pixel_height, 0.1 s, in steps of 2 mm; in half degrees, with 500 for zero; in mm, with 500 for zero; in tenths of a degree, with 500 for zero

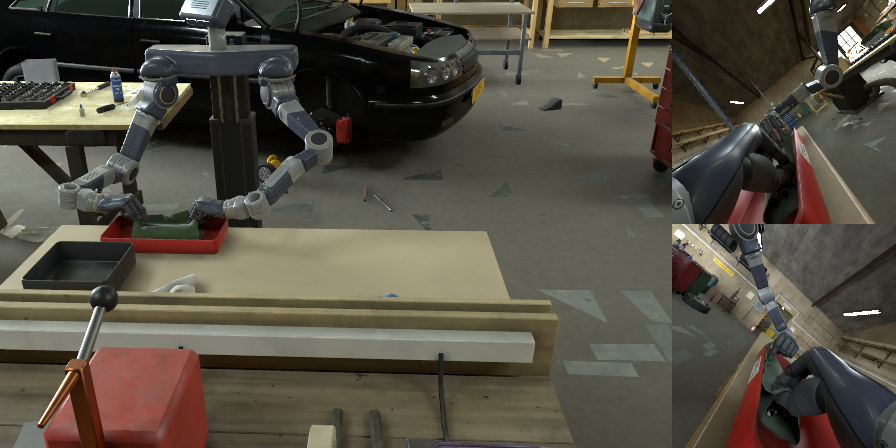R -619 874 1895, 64 77 -7, 77 -64 -3, 0, tips 15 40 125, 25 50 125, 6 51 127, -10 43 56, -22 42 51. L -464 882 1898, -66 75 9, 73 67 -14, 0, tips 11 -41 124, 17 -53 126, 7 -44 64, -10 -42 57, -22 -42 52. Base. Camera 1744, 0 43 90, 100 1 0

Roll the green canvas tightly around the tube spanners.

R142220435500500500500t504531485i495487494m499483490r500500500l500500500 L191221432500499499500t505484494i502517494m500500499r500500499l500500499 B500500500
